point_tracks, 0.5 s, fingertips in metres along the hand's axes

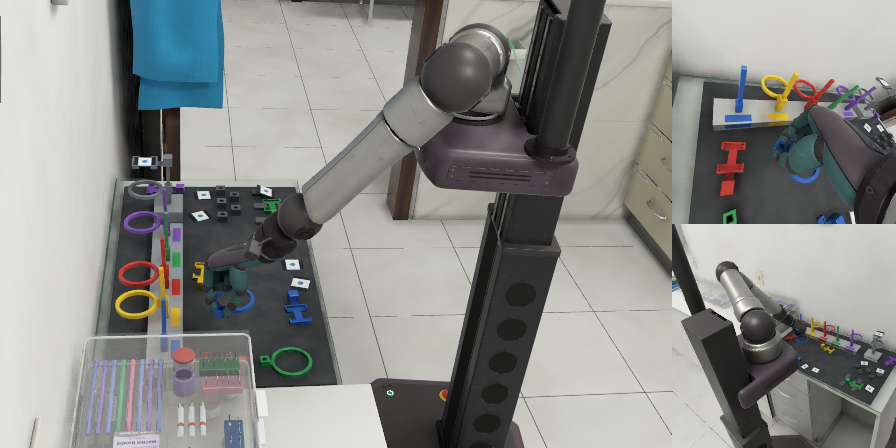R -201 146 1487, -18 91 36, -90 -30 33, 4, tips 15 34 124, 16 59 125, 7 45 63, -10 42 56, -22 42 51. Base. Camera 1812, 9 -84 -54
0: (228.8, 244.5, 1.444)
1: (225.5, 308.9, 1.483)
2: (214.0, 304.4, 1.491)
3 thumb: (0.015, 0.034, 0.124)
4 index: (0.016, 0.059, 0.125)
5 middle: (0.007, 0.045, 0.063)
6 ring: (-0.010, 0.042, 0.056)
7 little: (-0.022, 0.042, 0.051)
base: (0.000, 0.000, 0.000)

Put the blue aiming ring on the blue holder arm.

0: (215.4, 227.2, 1.416)
1: (218.1, 293.0, 1.457)
2: (206.4, 292.0, 1.457)
3 thumb: (0.016, 0.049, 0.119)
4 index: (0.018, 0.046, 0.120)
6 ring: (-0.011, 0.043, 0.055)
7 little: (-0.022, 0.041, 0.051)
